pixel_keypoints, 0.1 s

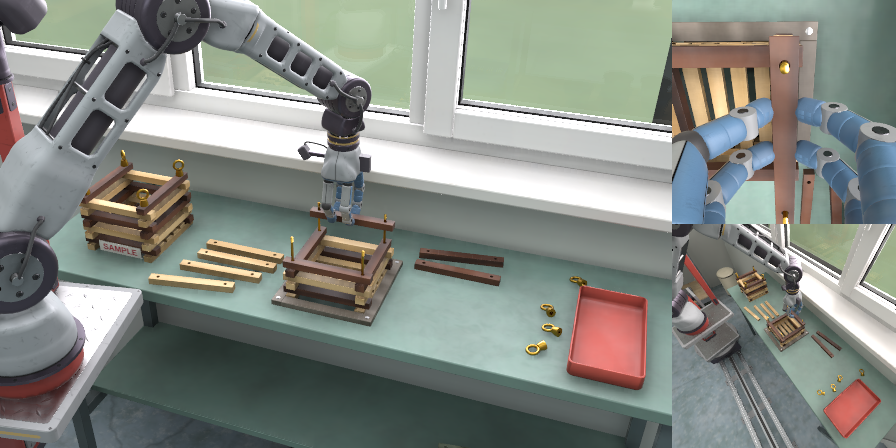R 14 -19 1478, 0 85 52, 33 -49 81, 12, tips 19 -13 146, 18 15 145, -18 14 146, -18 -14 145. Base. Camera 1584, 0 -86 -52

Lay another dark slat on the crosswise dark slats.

R506421510505505513508498506t500517492i500476489m500477489r500522489 B500500500
